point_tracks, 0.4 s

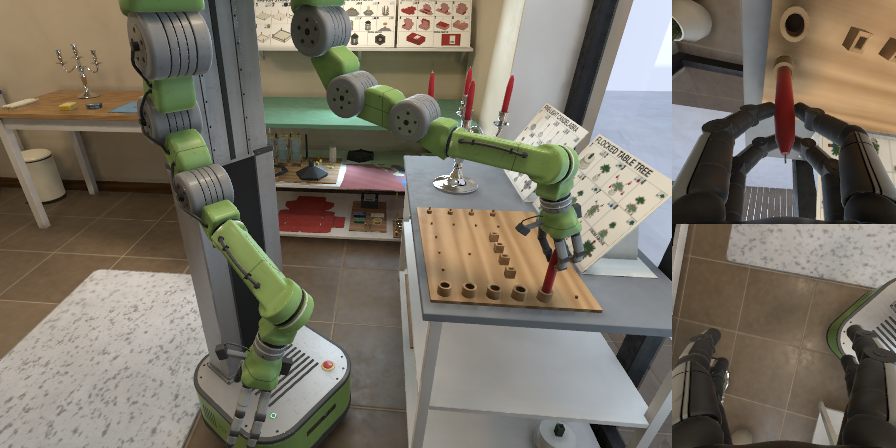R -180 360 792, -37 86 34, -14 -42 90, 126, tips 18 -74 147, 18 74 147, -18 74 147, -18 -74 147. L 524 82 934, 35 80 48, -8 -49 87, 16, tips 19 16 146, 18 -16 146, -18 -6 143, -18 7 143. Base. Camera 1379, -1 -87 -49
0: (262.3, 360.4, 0.751)
1: (240.9, 439.5, 0.727)
2: (245.7, 377.7, 0.858)
3: (0.018, -0.074, 0.147)
4: (0.018, 0.074, 0.147)
5: (-0.018, 0.074, 0.147)
6: (-0.018, -0.074, 0.147)
10: (556.4, 216.3, 0.876)
11: (556.8, 254.0, 0.950)
12: (565.5, 262.7, 0.919)
13: (0.019, 0.016, 0.146)
14: (0.018, -0.016, 0.146)
15: (-0.018, -0.006, 0.143)
16: (-0.018, 0.007, 0.143)
base: (0.000, 0.000, 0.000)

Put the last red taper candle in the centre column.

0: (262.3, 360.5, 0.751)
1: (240.9, 439.5, 0.727)
2: (245.7, 377.8, 0.858)
10: (562.0, 187.4, 0.853)
11: (563.8, 230.0, 0.920)
12: (569.1, 234.6, 0.902)
13: (0.019, 0.008, 0.143)
14: (0.018, -0.003, 0.141)
15: (-0.018, -0.002, 0.142)
16: (-0.018, 0.003, 0.141)
